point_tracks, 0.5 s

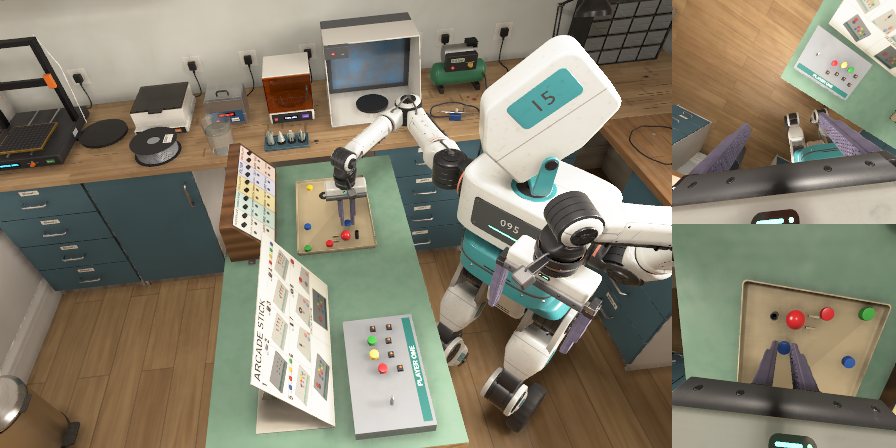R 39 -11 1537, 6 69 72, -99 11 -2, 22. L 344 172 815, 7 69 72, -70 -48 53, 128. Base. Camera 1951, -7 -69 -72
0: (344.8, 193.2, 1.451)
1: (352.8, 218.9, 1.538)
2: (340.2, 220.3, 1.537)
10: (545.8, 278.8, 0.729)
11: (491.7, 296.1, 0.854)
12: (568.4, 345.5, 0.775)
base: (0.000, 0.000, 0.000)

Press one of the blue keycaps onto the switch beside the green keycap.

0: (348.2, 199.1, 1.352)
1: (353.0, 226.7, 1.438)
2: (346.7, 227.4, 1.438)
10: (546.0, 278.9, 0.729)
11: (491.8, 296.1, 0.854)
12: (568.5, 345.5, 0.775)
